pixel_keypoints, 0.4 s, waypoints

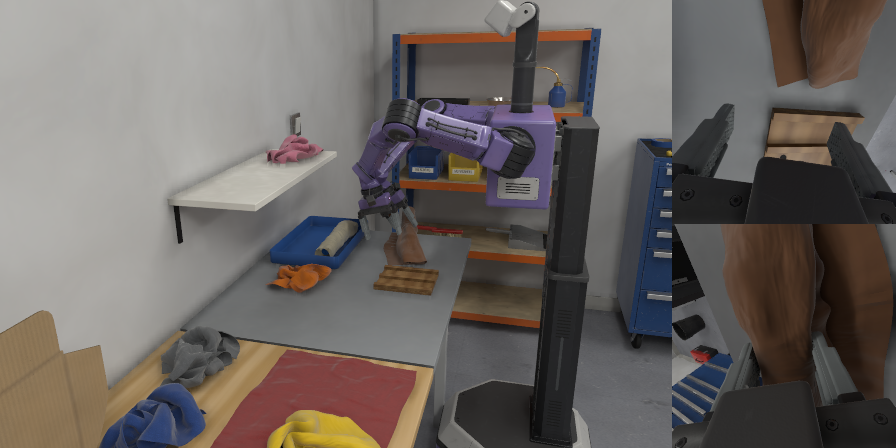R 246 11 2005, 54 83 11, -78 45 43, 51. L 150 28 1836, 26 93 24, 92 -16 -36, 93. Base. Camera 732, -3 -95 -32

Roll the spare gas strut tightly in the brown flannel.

R548466504575501503561514501 L536459500 B500500500
